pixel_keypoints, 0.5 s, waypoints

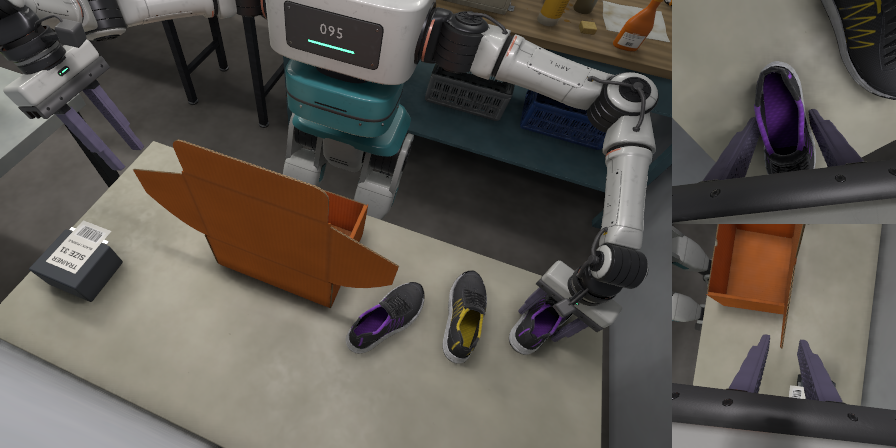R -361 -121 669, 28 63 72, -37 76 -53, 40. L 442 210 844, -4 55 83, -68 -63 38, 70. Base. Camera 835, 4 -55 -83

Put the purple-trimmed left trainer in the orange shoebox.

R236301500 L733611500690627495716660506 B500500500
